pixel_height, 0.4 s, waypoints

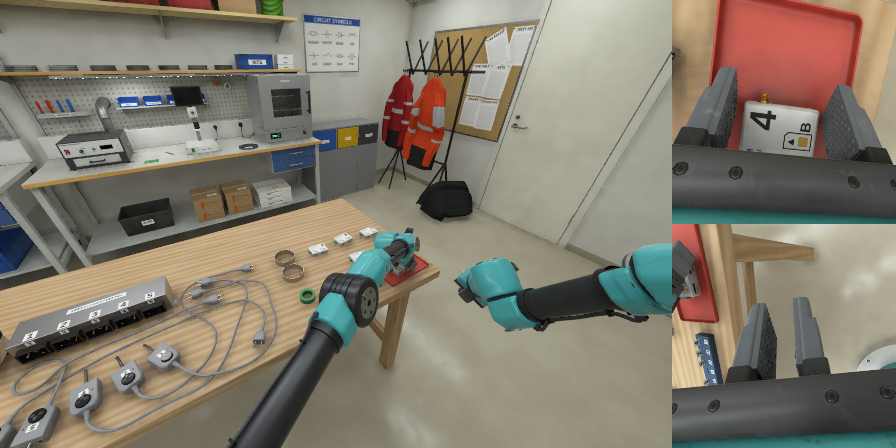R 390 566 515, 16 83 54, 59 36 -72, 17. L 293 691 796, 56 74 37, 56 -1 -83, 67. Camera 722, 0 54 84, 100 0 0

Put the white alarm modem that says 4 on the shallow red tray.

R467290157 L400251098500500500511
